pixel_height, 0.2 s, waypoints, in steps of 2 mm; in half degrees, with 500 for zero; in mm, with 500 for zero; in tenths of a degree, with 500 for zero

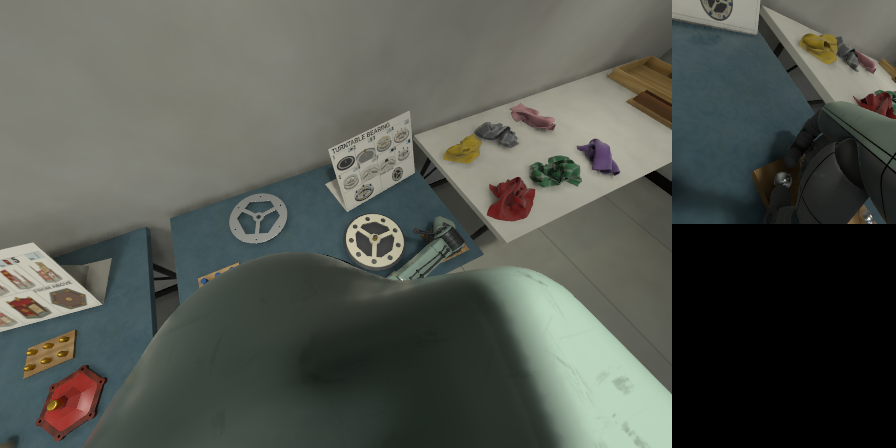R 410 889 406, 0 100 1, 52 -1 86, 13, tips 22 34 129, 24 79 130, 8 53 89, -13 49 80. Base. Camera 1678, 0 89 46, 100 0 0

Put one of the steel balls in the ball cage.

R429235394500500500493t500505500i500495500m500500500r500500499 B500500500
